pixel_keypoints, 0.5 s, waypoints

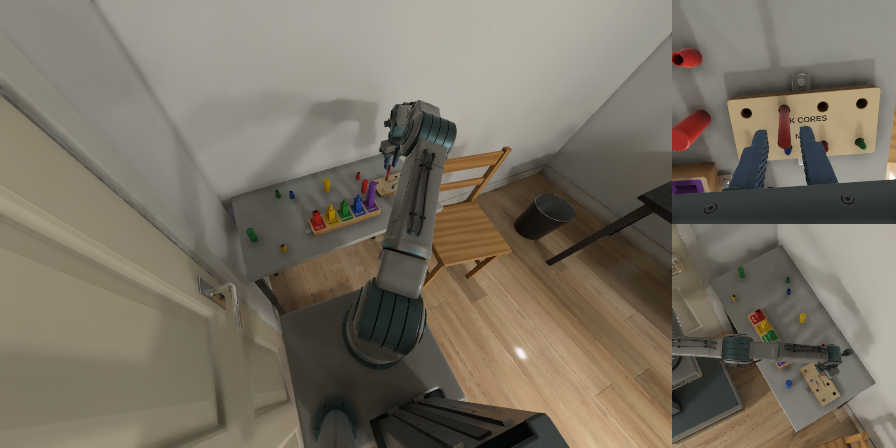R 234 -254 989, 0 57 82, 92 -32 22, 28. Base. Head -19 55. Camera 774, 0 -57 -82

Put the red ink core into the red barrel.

R559375500550412502556410498 B500500500
